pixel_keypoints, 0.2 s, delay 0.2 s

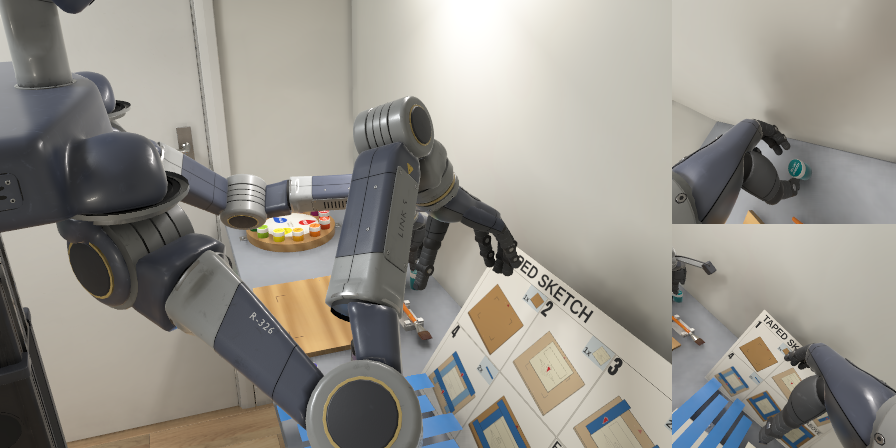R 162 62 747, 2 91 42, 90 -20 39, 96, tips 15 -12 123, 21 106 124, 4 106 125, -13 107 122, -28 104 102. L 185 78 1263, 3 91 42, -46 39 -80, 43, tips 15 -18 124, 24 -75 125, 6 -76 125, -10 -40 66, -21 -39 59. Base. Camera 673, -2 -91 -41

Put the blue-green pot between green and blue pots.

R627442500 L582478501575561499585541503t500501500i500500500m500500500r500500500l500500500 B500500500
